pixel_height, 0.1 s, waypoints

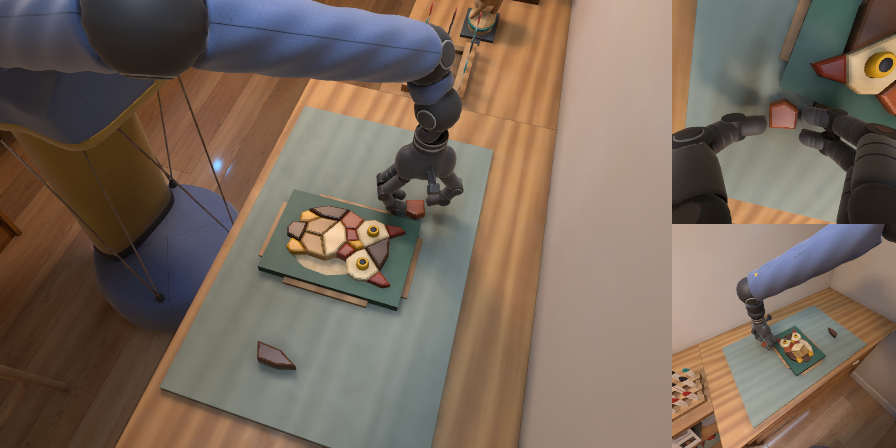R 166 855 628, -1 100 0, -100 -1 -1, 39, tips 0 -32 159, 15 30 160, -15 30 160. Base. Camera 893, 0 83 56, 100 0 0

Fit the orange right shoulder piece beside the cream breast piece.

R414204032500500500501t500499501i500500500m500500500 B500500500
